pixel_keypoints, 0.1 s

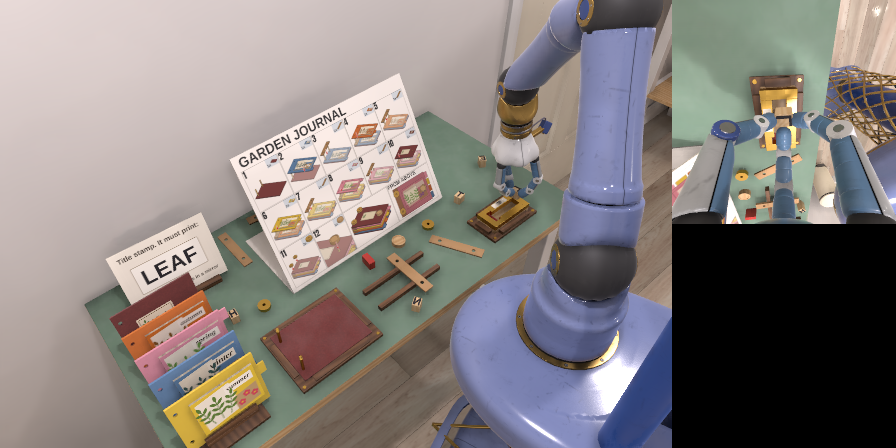R 378 -72 1185, 17 73 66, 10 65 -75, 11, tips 0 -18 147, 16 9 146, -5 2 142. Base. Camera 908, -8 -69 -72

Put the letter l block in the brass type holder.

R672381507671446501674454508t500508496i493489495m501500500 B500500500
